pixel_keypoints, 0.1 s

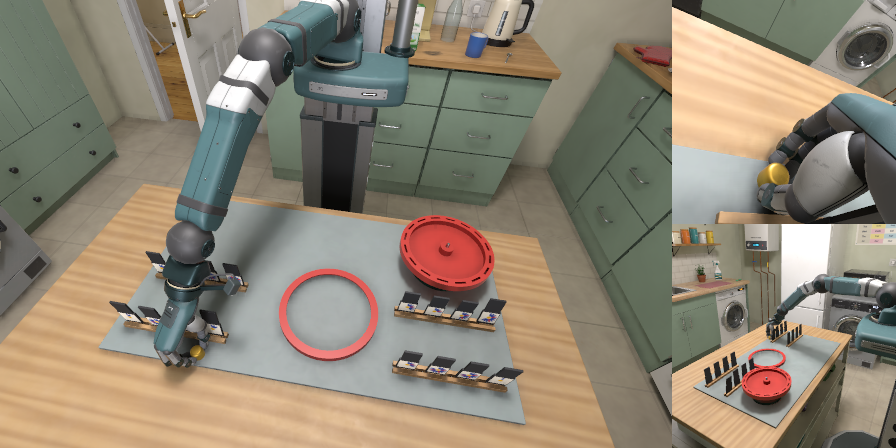R -275 250 647, 13 68 72, -57 64 -51, 17, tips 15 30 124, 21 63 125, 4 61 125. Base. Camera 1479, 5 -69 -72

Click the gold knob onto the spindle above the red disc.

R329644495364680490356693502t500510497i499493498m500496498 B500500500
